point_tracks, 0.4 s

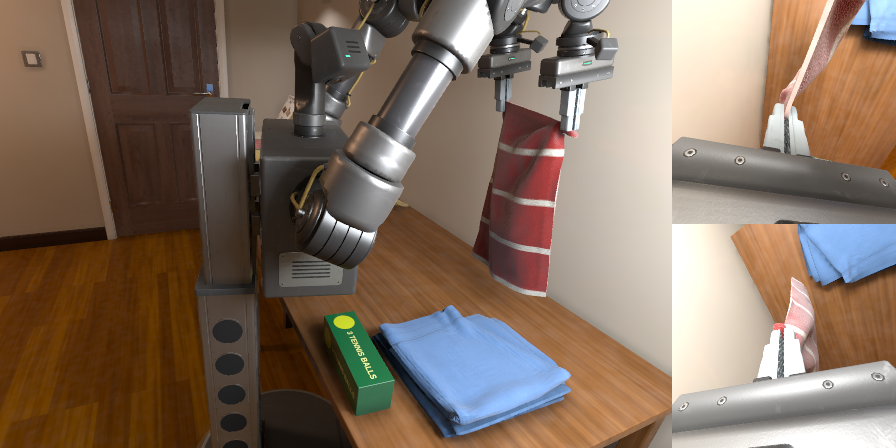R 438 -189 734, 15 89 43, -97 22 -11, 3. L 402 -285 944, 15 89 43, -94 27 -23, 3. Base. Camera 1353, 6 -91 -41
0: (576.6, 53.5, 0.682)
1: (574.6, 121.2, 0.735)
2: (563.3, 123.6, 0.733)
10: (503.6, 51.1, 0.892)
11: (497.7, 105.8, 0.941)
12: (505.7, 103.9, 0.946)
base: (0.000, 0.000, 0.000)

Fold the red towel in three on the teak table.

0: (576.4, 53.2, 0.682)
1: (573.7, 121.2, 0.735)
2: (564.0, 123.2, 0.733)
10: (503.5, 50.9, 0.892)
11: (497.9, 105.5, 0.942)
12: (505.2, 103.8, 0.946)
